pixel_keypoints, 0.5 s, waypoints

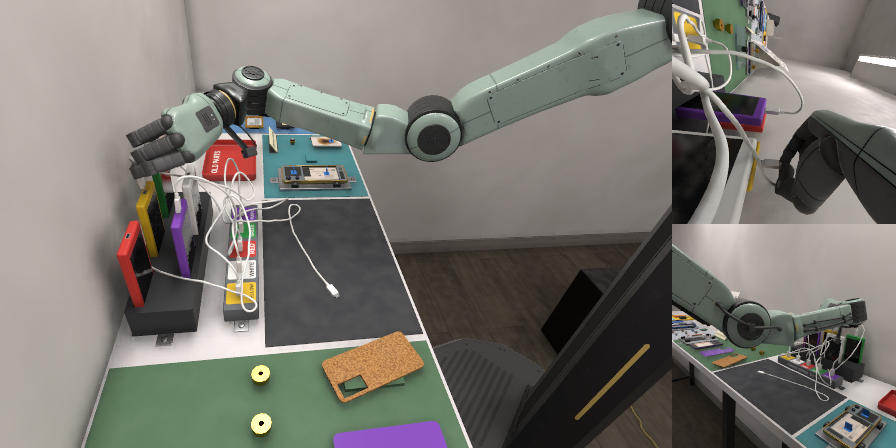R -317 -82 599, -88 47 -9, 27 34 -90, 0, tips 20 47 129, 26 60 130, 8 54 76, -14 52 68. Base. Camera 532, 9 -79 -61

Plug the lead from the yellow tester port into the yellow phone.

R365368503296418501293423502t502507497i501494497m500500500r500499500 B500500500
